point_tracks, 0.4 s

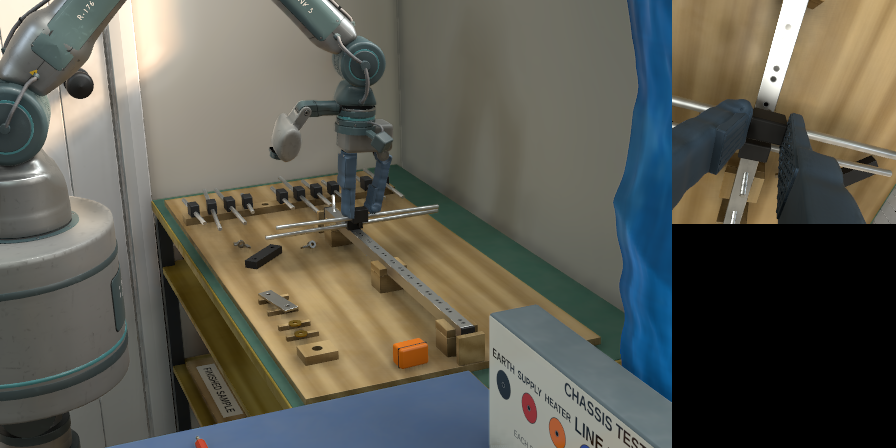R 26 -25 1870, -4 95 30, -94 7 -34, 26. Base. Camera 707, -5 -94 -33
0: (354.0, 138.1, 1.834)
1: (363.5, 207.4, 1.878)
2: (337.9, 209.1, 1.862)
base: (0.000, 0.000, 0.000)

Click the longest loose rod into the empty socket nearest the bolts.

0: (353.9, 149.8, 1.841)
1: (361.5, 218.4, 1.884)
2: (342.6, 220.1, 1.873)
